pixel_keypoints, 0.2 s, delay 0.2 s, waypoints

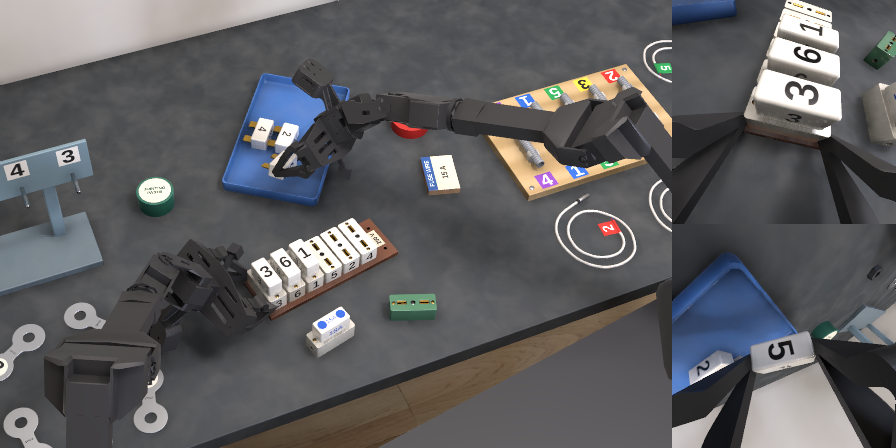R -75 -92 1670, -75 35 56, -39 45 -80, 49. L -112 98 1579, 55 16 82, 56 66 -51, 65. Camera 1309, 3 -63 -78

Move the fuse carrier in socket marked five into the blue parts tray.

R502363515449385512437423521 L365586500434631501406574499
